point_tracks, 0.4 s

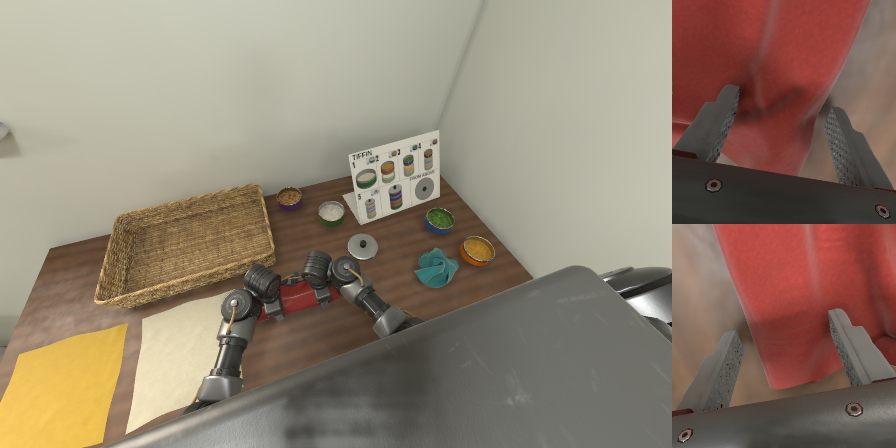R -51 242 799, 1 59 80, -34 -75 56, 66. L -192 274 775, 0 60 80, 33 76 -57, 66. Base. Camera 816, 0 -59 -81
0: (317.9, 279.3, 0.703)
1: (324.1, 305.0, 0.776)
2: (316.4, 282.0, 0.823)
10: (269.3, 292.3, 0.679)
11: (280.0, 317.9, 0.751)
12: (275.1, 293.3, 0.799)
base: (0.000, 0.000, 0.000)

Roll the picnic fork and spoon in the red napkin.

0: (318.2, 280.5, 0.712)
1: (324.3, 305.8, 0.784)
2: (316.7, 283.0, 0.832)
10: (270.1, 293.6, 0.687)
11: (280.6, 318.7, 0.759)
12: (275.8, 294.3, 0.807)
